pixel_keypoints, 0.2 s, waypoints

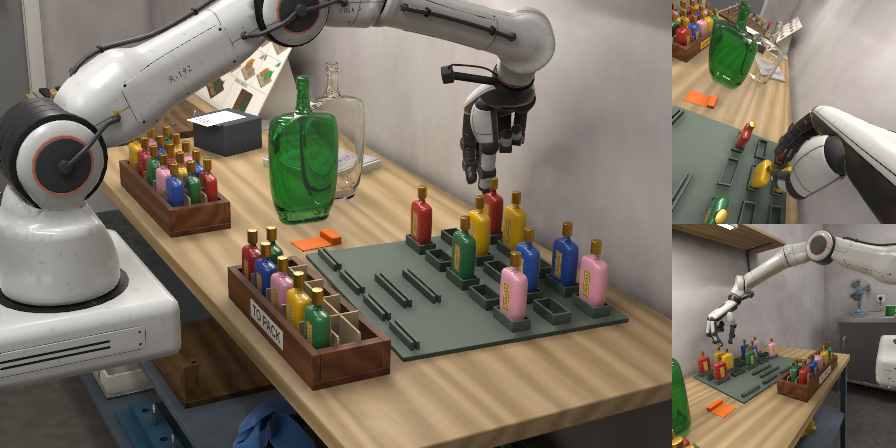R 246 -80 1881, -1 94 35, -10 -35 93, 25, tips 22 43 177, 33 90 178, 9 89 177, -14 57 94, -30 56 84. Base. Camera 742, 0 -94 -35

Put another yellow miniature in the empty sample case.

R647331502646440503641429500t500506500i500494500m500496501r500500500l500501498 B501501500
